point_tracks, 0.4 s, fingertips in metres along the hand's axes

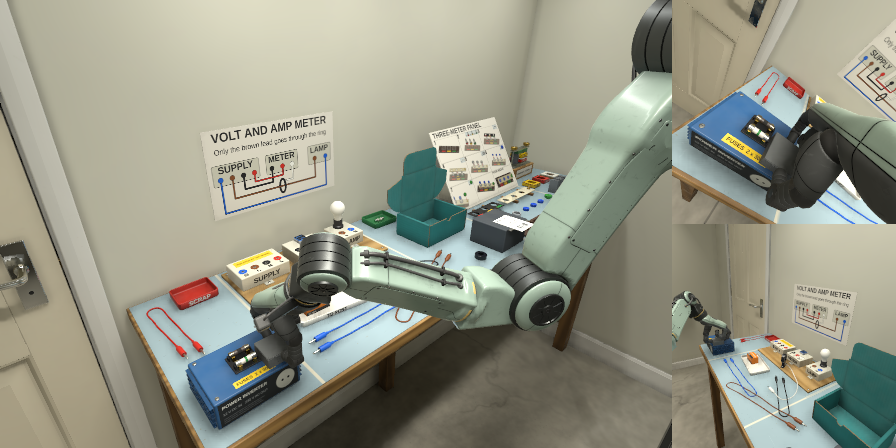R -104 227 706, 2 90 43, -63 -33 71, 29, tips 22 24 129, 22 90 131, 8 54 76, -14 52 67. Base. Camera 572, -2 -90 -43
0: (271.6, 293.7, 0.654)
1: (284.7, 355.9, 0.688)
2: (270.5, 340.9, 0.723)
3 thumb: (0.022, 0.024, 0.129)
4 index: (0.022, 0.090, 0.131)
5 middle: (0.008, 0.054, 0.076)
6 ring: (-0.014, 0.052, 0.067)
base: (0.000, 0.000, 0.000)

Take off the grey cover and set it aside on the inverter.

0: (271.4, 293.9, 0.654)
1: (285.2, 356.6, 0.687)
2: (270.0, 340.6, 0.724)
3 thumb: (0.021, 0.021, 0.131)
4 index: (0.021, 0.092, 0.134)
5 middle: (0.008, 0.053, 0.077)
